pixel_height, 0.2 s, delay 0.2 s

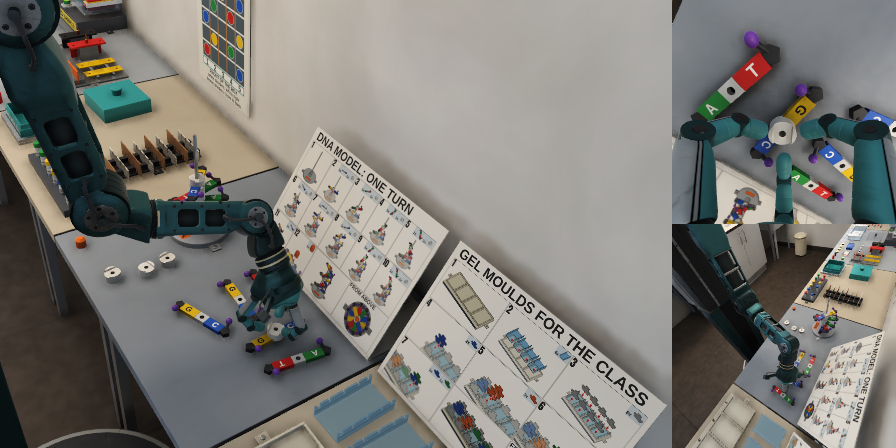R -37 988 935, -1 100 1, -75 -1 66, 40, tips 0 -28 137, 24 14 137, -24 14 137. Base. Camera 1016, 5 61 79, 100 -8 0

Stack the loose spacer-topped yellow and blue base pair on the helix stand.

R268329033500544500493t500503498i496497498m505497498 B500500500
